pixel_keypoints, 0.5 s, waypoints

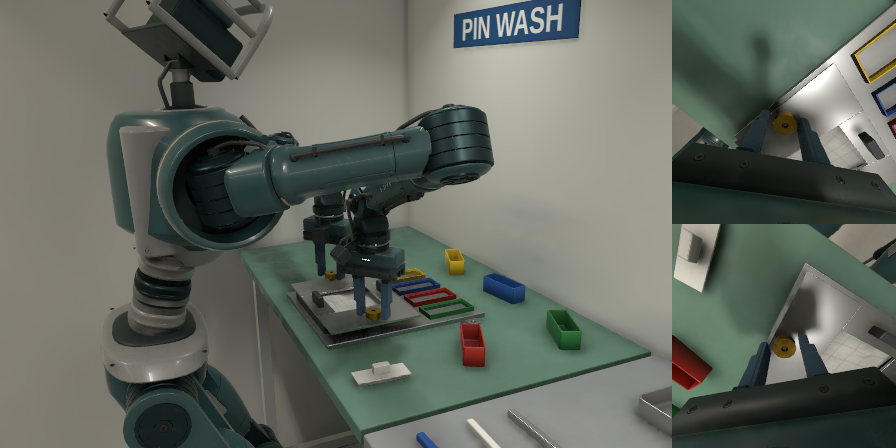R 69 159 1033, 4 96 27, -87 -9 48, 40. L -11 106 1238, 3 96 28, 84 12 -53, 40. Base. Camera 484, -4 -96 -27

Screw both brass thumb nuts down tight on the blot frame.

R534535499542627512531626488 L492492501499570511490569490
